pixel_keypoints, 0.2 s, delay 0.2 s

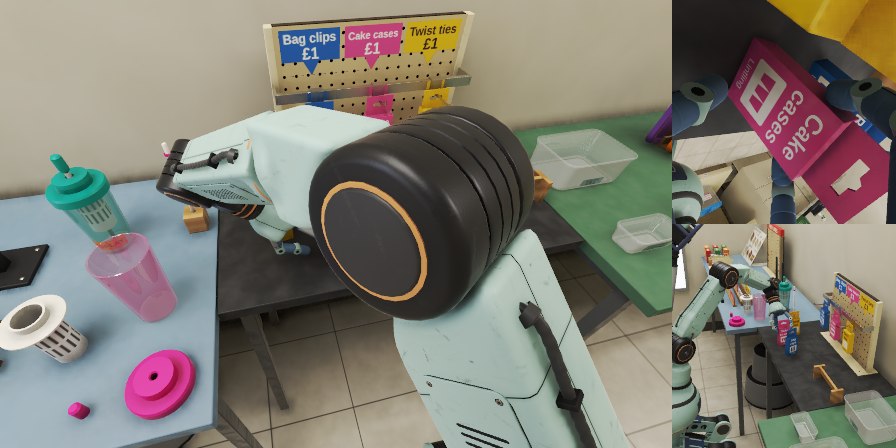R -28 17 607, 66 33 68, 68 -65 -34, 69, tips 0 -49 147, 35 19 147, -35 19 147. Base. Camera 517, 0 -69 -72

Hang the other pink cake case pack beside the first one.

R433470481471524480497485490t500500500i487499498m512498498 B500500500
